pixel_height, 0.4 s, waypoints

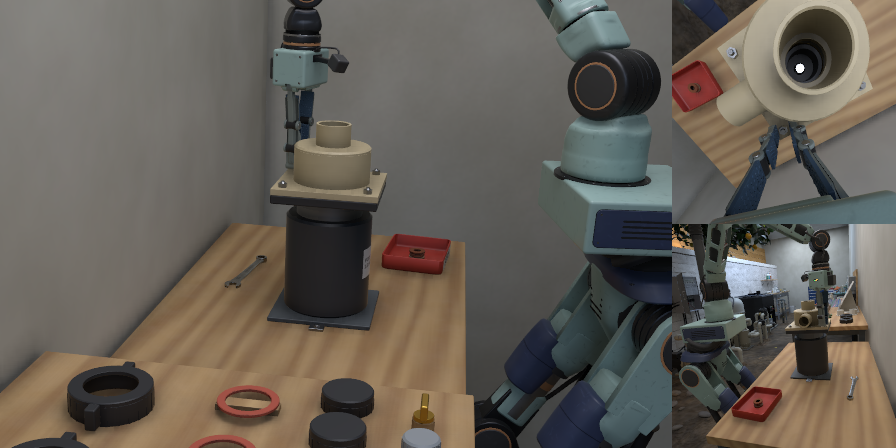R -51 323 1494, 0 100 0, -41 0 -91, 20. Camera 571, 1 28 96, 100 -4 0

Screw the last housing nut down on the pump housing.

R297155248500500500480
